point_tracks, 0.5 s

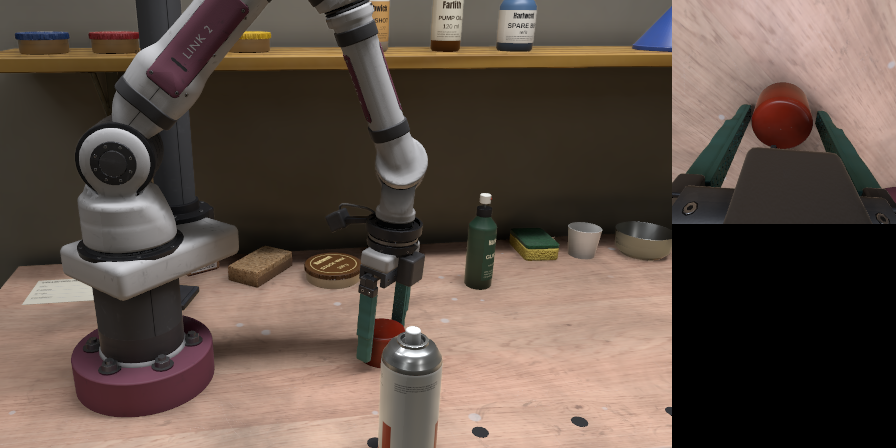R 61 154 815, -7 92 38, -59 27 -76, 72. Camera 448, 1 -94 -34
0: (389.5, 257.0, 0.769)
1: (398.1, 324.0, 0.849)
2: (361.3, 352.1, 0.780)

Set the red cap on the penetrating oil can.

0: (389.2, 258.8, 0.770)
1: (396.5, 326.7, 0.847)
2: (363.0, 352.4, 0.784)
